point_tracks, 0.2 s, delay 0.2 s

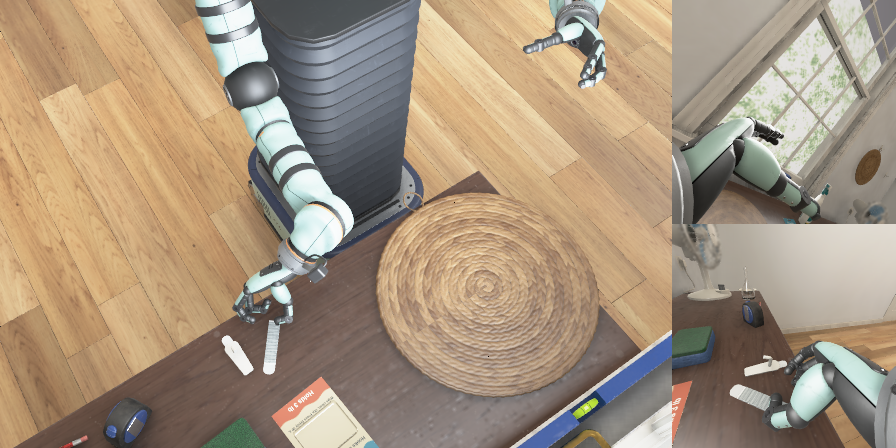R -116 164 1120, 0 94 35, -100 -3 9, 18, tips 14 18 90, 14 61 91, 5 36 62. L 320 -234 994, -77 53 -37, -64 -54 55, 81, tips 13 10 103, 18 -89 104, 3 -89 105. Camera 1092, -3 -48 -88
0: (261.1, 255.9, 1.079)
1: (275.6, 324.2, 1.118)
2: (252.7, 323.2, 1.122)
3: (0.014, 0.018, 0.090)
4: (0.014, 0.061, 0.091)
5: (0.005, 0.036, 0.062)
10: (607.3, 26.6, 1.039)
11: (528.6, 47.4, 1.022)
12: (585.3, 76.0, 0.967)
13: (0.013, 0.010, 0.103)
14: (0.018, -0.089, 0.104)
15: (0.003, -0.089, 0.105)

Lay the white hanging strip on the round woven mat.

0: (261.3, 259.2, 1.085)
1: (276.0, 327.0, 1.125)
2: (253.0, 326.0, 1.128)
3: (0.014, 0.018, 0.091)
5: (0.005, 0.037, 0.063)
10: (607.0, 26.3, 1.039)
11: (528.2, 47.1, 1.022)
12: (584.9, 75.6, 0.967)
